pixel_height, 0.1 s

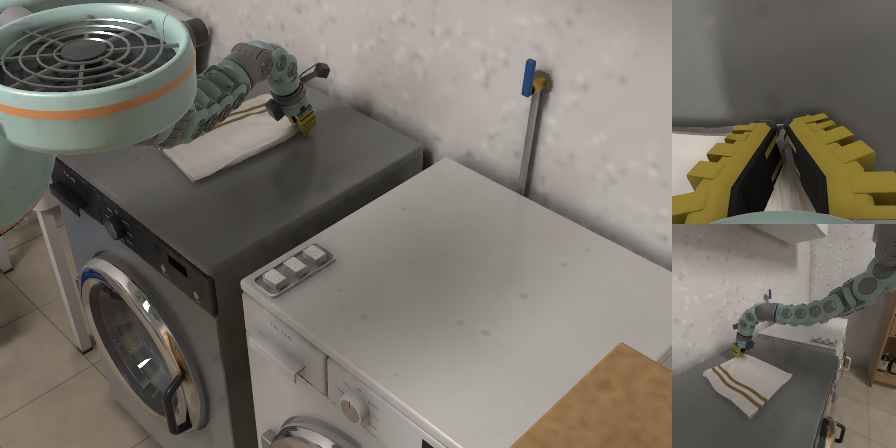R -82 934 1557, 22 91 36, 63 14 -76, 2. Camera 958, -1 62 79, 100 1 0

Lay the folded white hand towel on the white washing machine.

R317125024502512500500
